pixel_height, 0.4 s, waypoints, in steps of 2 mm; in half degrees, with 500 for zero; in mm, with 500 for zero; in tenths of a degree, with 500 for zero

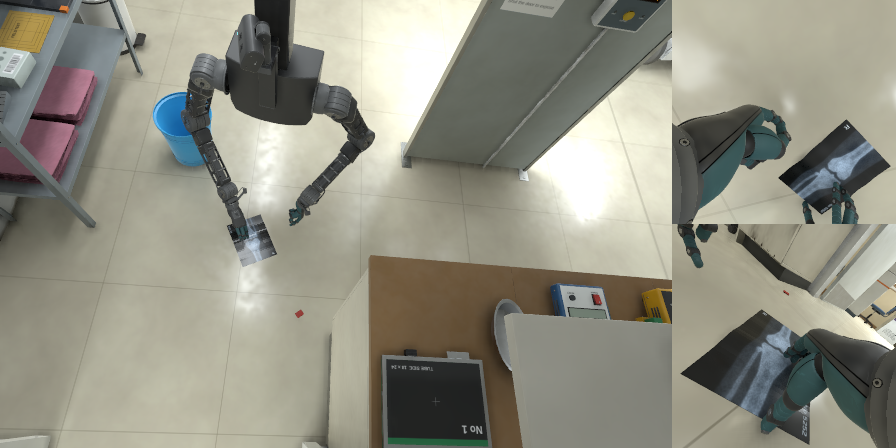R -195 1891 817, 6 99 -12, 42 -14 -90, 96, tips 15 -9 124, 21 103 125, 4 102 126, -12 104 122. L 13 1798 840, -84 50 -22, -48 -87 -14, 0, tips 33 -78 94, 29 -110 121, 6 -40 64, -10 -37 59. Base. Camera 1910, 13 90 42, 99 -15 0

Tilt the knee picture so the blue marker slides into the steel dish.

R242227012500500500497t501504501i500500500m500500500r500500500 L282221056t499500500i499500500m500500500r500500501 B500500500
